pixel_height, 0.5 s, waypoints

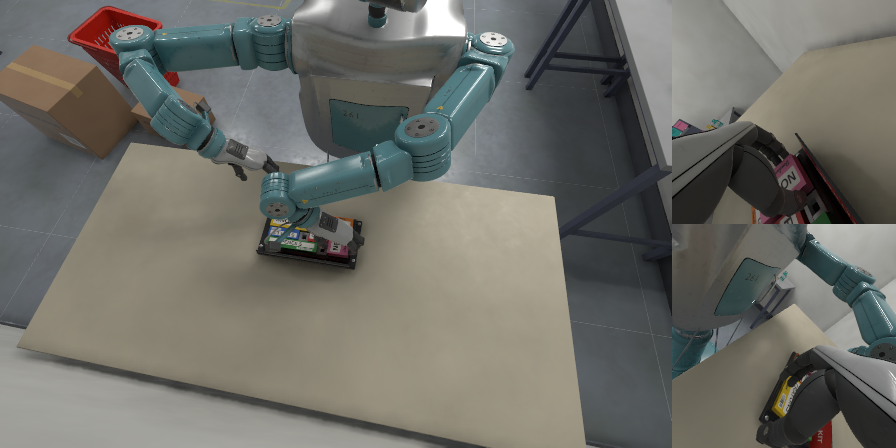R -208 633 416, 0 100 0, 99 0 -17, 65, tips 15 6 125, 21 86 125, 4 87 125. L -20 697 261, 4 100 1, -98 4 18, 46, tips 15 -17 124, 21 -78 126, 4 -78 125. Base. Camera 745, -3 91 42, 100 4 0

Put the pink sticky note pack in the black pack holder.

R259177112500500500501t500499500i500500500m500500500 L337247041501500503485t500490499i500507499m500504499 B500500500
